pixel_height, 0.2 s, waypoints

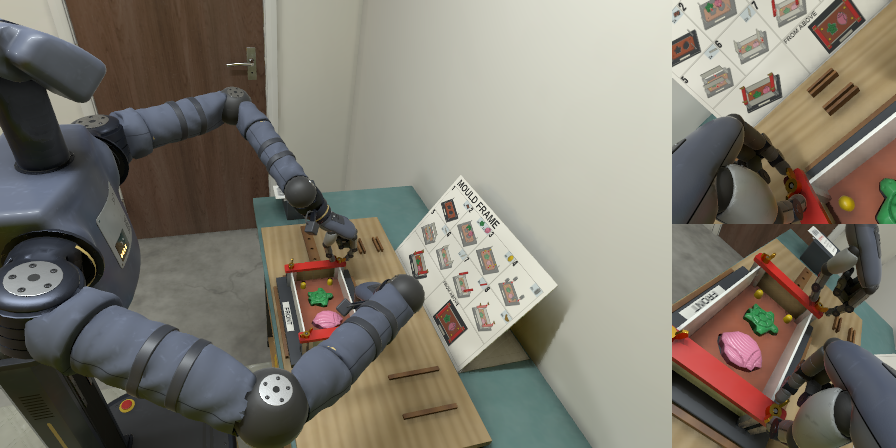R 112 740 599, 0 100 0, -30 0 95, 5, tips 13 32 125, 16 61 125, 6 44 74, -10 40 67, -21 39 60. L 62 741 808, 0 100 1, -99 0 -13, 12, tips 17 -28 124, 15 -66 125, 6 -43 72, -10 -40 64, -21 -39 58. Base. Camera 847, 4 62 79, 100 -7 0

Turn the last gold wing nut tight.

R362321108500527500497t504503499i499498500m500500500r500499499l500499500 L339256107499527501499t498500501i501500500m500500500r500500501l501501501 B500500500
